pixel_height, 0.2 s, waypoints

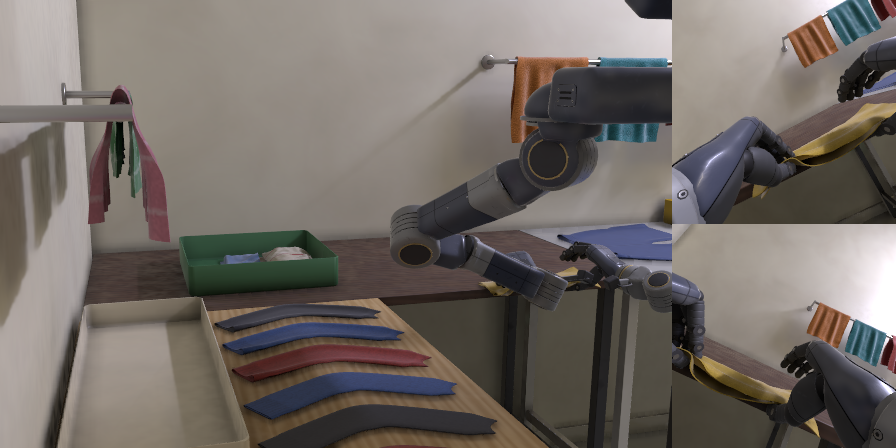R 549 441 1695, -49 52 70, -14 -84 53, 57, tips 15 12 125, 21 84 126, 4 84 126, -12 82 122, -27 83 109. L 412 453 1645, 3 66 75, 18 74 -65, 0, tips 16 -35 125, 23 -50 126, 4 -49 126, -13 -47 122, -28 -49 109. Base. Camera 468, 0 19 98, 100 0 0

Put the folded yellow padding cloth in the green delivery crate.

R569271026500500499504t500498500i500500500m500501500r500504500l500504500 L516281015t501478492i497512495m500506497r500499500l500500500 B500500500
